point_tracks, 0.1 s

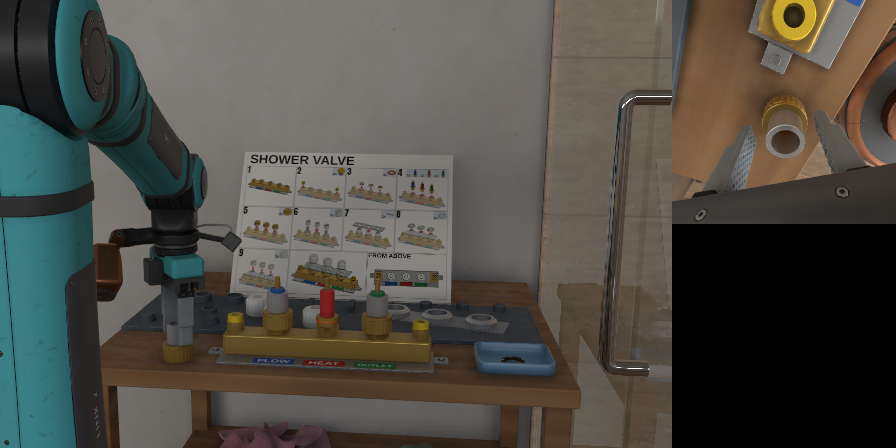R -237 159 1184, -1 98 18, 51 16 -85, 57. Camera 421, 1 -98 -19
0: (174.8, 251.0, 1.162)
1: (168.4, 322.4, 1.217)
2: (185.7, 336.6, 1.152)

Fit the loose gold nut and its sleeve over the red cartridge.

0: (175.4, 265.1, 1.166)
1: (169.0, 335.6, 1.220)
2: (186.3, 350.5, 1.155)
